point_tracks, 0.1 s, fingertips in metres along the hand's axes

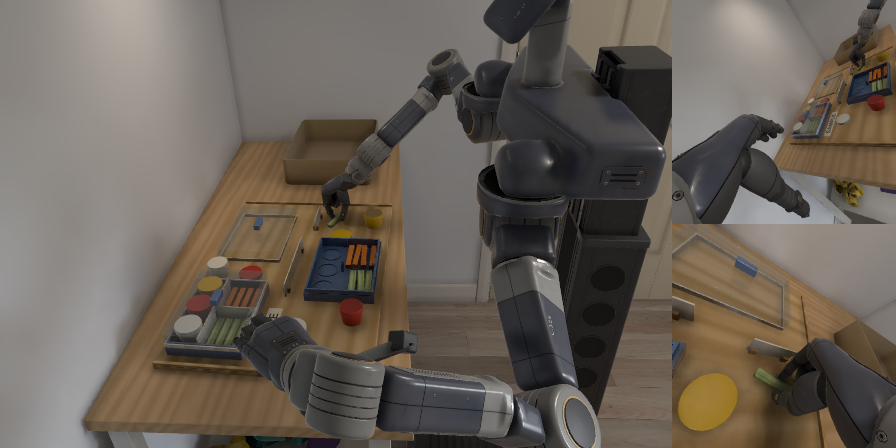R 3 -24 1487, 6 85 52, -87 -22 45, 5, tips 15 33 125, 15 61 126, 7 44 74, -10 41 66, -21 39 59. L -69 196 718, -16 60 78, 51 73 -46, 96, tips 15 12 123, 21 -106 124, 4 -106 125, -13 -107 122, -28 -104 102. Base. Camera 788, -6 -85 -52
0: (333.3, 175.8, 1.424)
1: (339.8, 215.3, 1.481)
2: (332.1, 213.4, 1.492)
3 thumb: (0.015, 0.033, 0.125)
4 index: (0.015, 0.061, 0.126)
5 middle: (0.007, 0.044, 0.074)
6 ring: (-0.010, 0.041, 0.066)
7 little: (-0.021, 0.039, 0.059)
10: (292.6, 328.3, 0.625)
11: (304.8, 406.6, 0.691)
12: (265.0, 332.9, 0.745)
13 thumb: (0.015, 0.012, 0.123)
14 index: (0.021, -0.106, 0.124)
15 middle: (0.004, -0.106, 0.125)
16 ring: (-0.013, -0.107, 0.122)
17 little: (-0.028, -0.104, 0.102)
base: (0.000, 0.000, 0.000)

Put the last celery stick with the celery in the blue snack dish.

0: (333.1, 175.5, 1.424)
1: (338.9, 214.8, 1.483)
2: (332.7, 213.3, 1.492)
3 thumb: (0.016, 0.044, 0.121)
4 index: (0.017, 0.050, 0.122)
5 middle: (0.007, 0.044, 0.071)
6 ring: (-0.010, 0.041, 0.063)
7 little: (-0.021, 0.039, 0.057)
10: (292.7, 328.3, 0.625)
11: (304.9, 406.6, 0.691)
12: (265.1, 332.9, 0.745)
